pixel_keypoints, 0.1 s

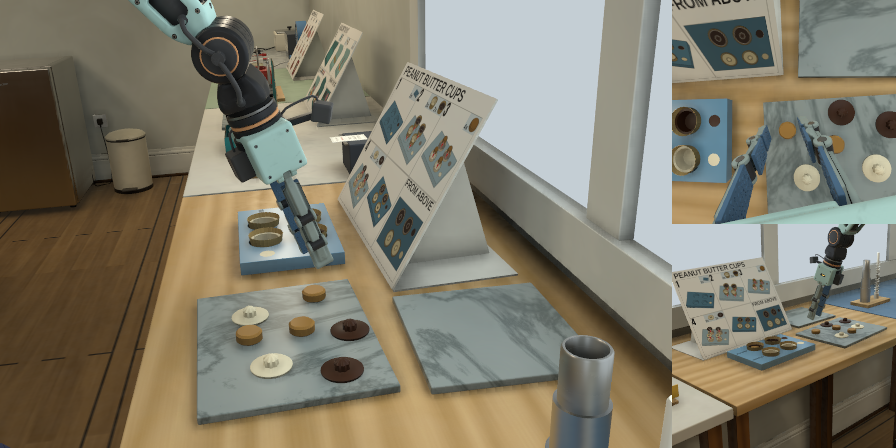R -33 27 901, 35 82 45, 38 31 -87, 45. Camera 436, -5 -93 -36

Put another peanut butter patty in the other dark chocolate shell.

R440418501466519501483544501
